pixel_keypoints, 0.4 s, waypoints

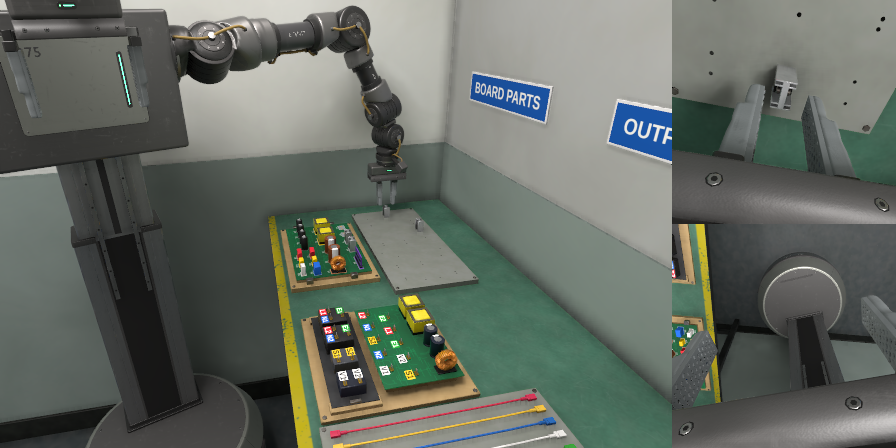R -306 -153 542, 3 91 42, -87 23 -44, 110. L 158 -74 1362, 3 91 42, -98 10 -16, 30. Base. Camera 564, -3 -91 -42

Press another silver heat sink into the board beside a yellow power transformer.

R227156500 L550411502541467502556464502 B500500500
